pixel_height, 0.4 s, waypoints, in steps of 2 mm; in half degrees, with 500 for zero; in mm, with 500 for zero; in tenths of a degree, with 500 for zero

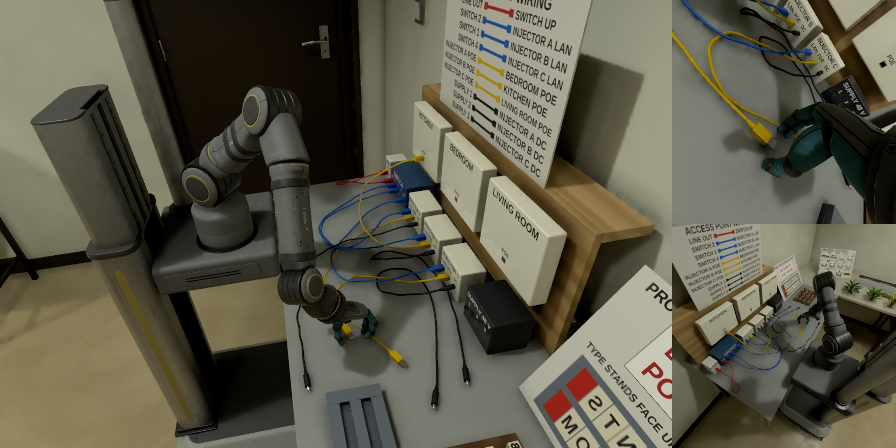R -12 691 571, -4 100 -5, 90 6 43, 41, tips 13 12 104, 20 66 105, 5 67 105. Base. Camera 1455, -4 58 82, 100 7 0

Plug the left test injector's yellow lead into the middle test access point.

R349325382500500500501t500500500i500500500m500500500 B500500500
